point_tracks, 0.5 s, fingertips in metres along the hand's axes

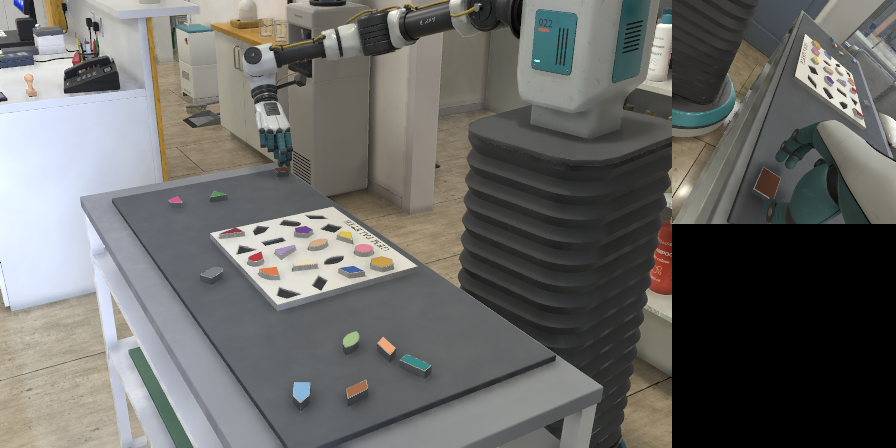R -139 -166 1761, 0 92 40, 36 37 -86, 42, tips 15 18 124, 24 76 125, 7 75 126, -10 40 66, -21 39 59. Base. Camera 1426, 0 -91 -41
0: (277.6, 109.2, 1.713)
1: (275.7, 152.9, 1.788)
2: (283.0, 160.2, 1.735)
3 thumb: (0.015, 0.018, 0.124)
4 index: (0.024, 0.076, 0.125)
5 middle: (0.007, 0.075, 0.126)
6 ring: (-0.010, 0.040, 0.066)
7 little: (-0.021, 0.039, 0.059)
base: (0.000, 0.000, 0.000)

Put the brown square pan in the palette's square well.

0: (277.9, 110.0, 1.712)
1: (276.1, 153.5, 1.787)
2: (283.3, 161.0, 1.734)
3 thumb: (0.015, 0.019, 0.124)
